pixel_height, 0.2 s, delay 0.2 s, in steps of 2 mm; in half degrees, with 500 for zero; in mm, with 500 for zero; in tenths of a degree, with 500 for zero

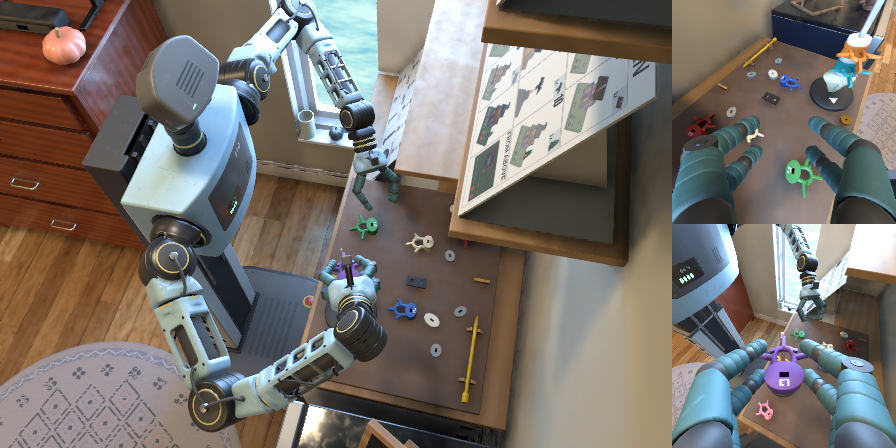R -64 1072 508, -13 59 80, 99 0 16, 33, tips 19 -25 131, 19 24 131, -19 28 132, -19 -28 132. L 6 1319 820, 22 64 -74, -96 1 -28, 50, tips 19 33 131, 19 -33 131, -19 -33 131, -19 33 131. Base. Camera 2257, -7 87 50, 100 8 0

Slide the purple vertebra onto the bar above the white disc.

R346266596501496500501t500500500i500501500m500480494r500520494 L378200470500500500501t500500500i500500500m500500500r500500500 B500500500
